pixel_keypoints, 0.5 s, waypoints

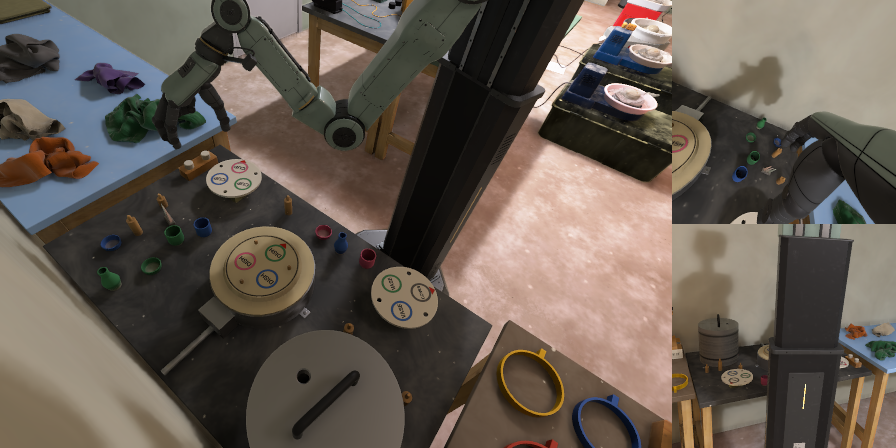R -313 -210 791, -7 63 78, -83 39 -39, 100, tips 20 -4 149, 30 112 150, 8 117 150, -13 48 80. Base. Camera 816, 8 -63 -78

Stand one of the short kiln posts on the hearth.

R322329595354387571321399598t500521500i500480500m500479500r500500501
